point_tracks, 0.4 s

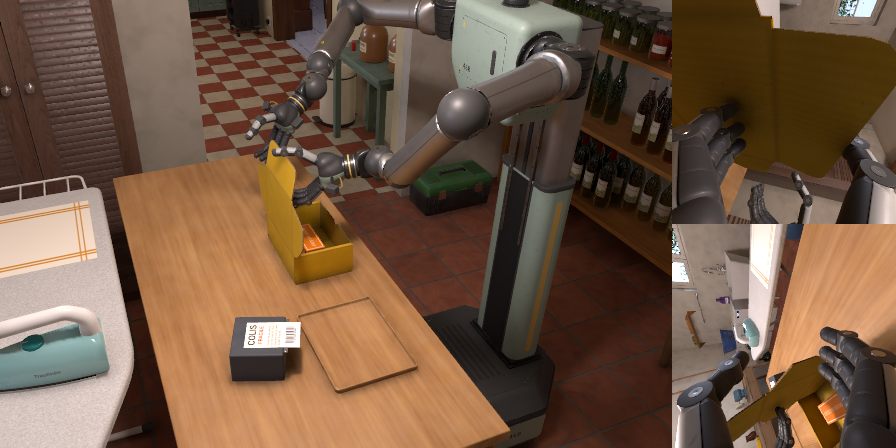R -212 -211 1732, -64 73 -23, 27 49 83, 80, tips 0 -49 145, 23 48 147, 0 48 147, -23 48 147. L -125 -112 1553, -98 16 7, -18 -82 -55, 105, tips 0 70 143, 23 -58 146, 0 -52 147, -23 -52 147. Base. Camera 998, 0 -84 -54
0: (285.8, 114.2, 1.759)
1: (249.6, 133.8, 1.690)
2: (263.3, 155.6, 1.773)
3: (0.000, -0.049, 0.145)
4: (0.023, 0.048, 0.147)
5: (0.000, 0.048, 0.147)
6: (-0.023, 0.048, 0.147)
10: (332.3, 168.5, 1.545)
11: (277.9, 154.3, 1.519)
12: (289.2, 198.4, 1.587)
13: (0.000, 0.070, 0.143)
14: (0.023, -0.058, 0.146)
15: (0.000, -0.052, 0.147)
16: (-0.023, -0.052, 0.147)
base: (0.000, 0.000, 0.000)

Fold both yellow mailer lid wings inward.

0: (285.2, 114.4, 1.759)
1: (249.0, 134.0, 1.691)
2: (262.8, 155.9, 1.774)
10: (342.6, 179.1, 1.574)
11: (291.5, 161.7, 1.544)
12: (296.3, 202.7, 1.608)
13: (0.000, 0.062, 0.146)
14: (0.023, -0.051, 0.146)
15: (0.000, -0.048, 0.147)
16: (-0.023, -0.048, 0.147)
